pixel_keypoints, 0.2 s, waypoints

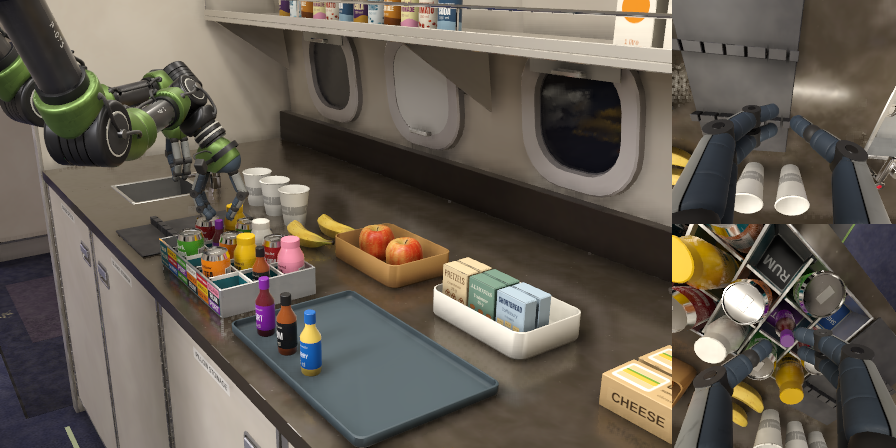R -235 -24 1485, -2 95 33, -97 -9 20, 25, tips 0 -21 145, 12 20 146, -12 22 147. L -383 -123 1768, 1 95 32, -52 -27 81, 12, tips 0 15 145, 12 -14 147, -12 -14 146. Base. Camera 579, -1 -95 -32

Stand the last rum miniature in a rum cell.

R386385471400475471377472472t500499500i500501500m500500500 L338349500339420502344426498t500500500i500500500m500500500 B500500500
